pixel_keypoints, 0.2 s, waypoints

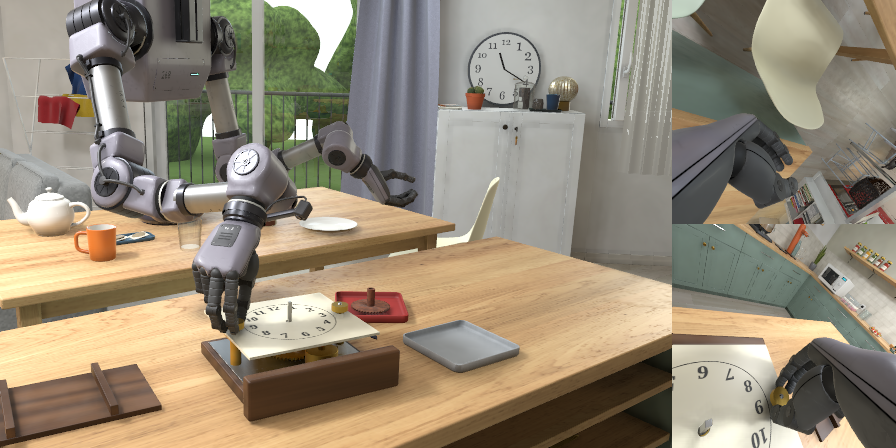R -143 136 956, -3 97 23, -32 21 -92, 22, tips 13 27 125, 22 65 125, 5 65 125, -12 42 56, -28 39 52. L 191 -97 1729, 96 -8 25, -1 -97 -24, 17, tips 15 -31 124, 22 -62 125, 5 -63 125, -12 -63 121, -32 -64 109. Base. Camera 1301, 2 -97 -23

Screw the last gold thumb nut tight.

R398519499399631503399650496t500497499i500503500m500503500r500500500l500500500 L528447500573434500572451499t500500500i500500500m500499500r500500500l500501499 B500500500
